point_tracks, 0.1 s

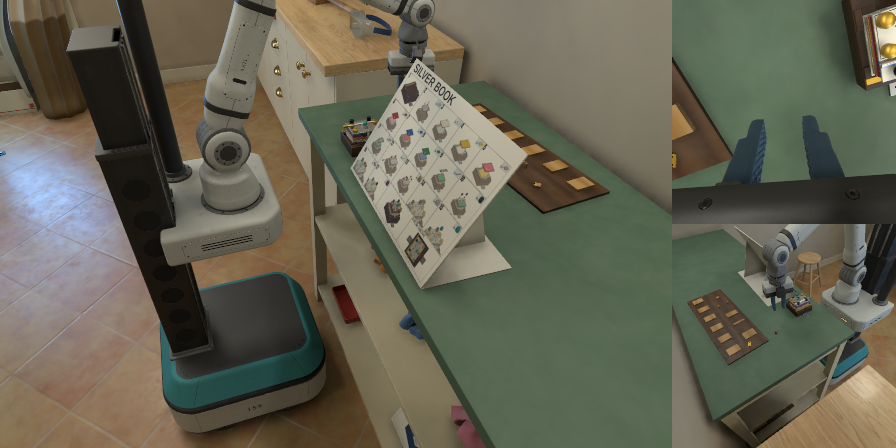R 192 -337 1258, 1 77 63, -100 6 -6, 30. Base. Camera 1506, -1 -77 -64
0: (411.0, 51.8, 1.182)
1: (415.9, 96.5, 1.260)
2: (397.5, 97.3, 1.257)
base: (0.000, 0.000, 0.000)

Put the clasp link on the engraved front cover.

0: (428.5, 46.1, 1.204)
1: (432.6, 90.6, 1.280)
2: (414.3, 90.7, 1.281)
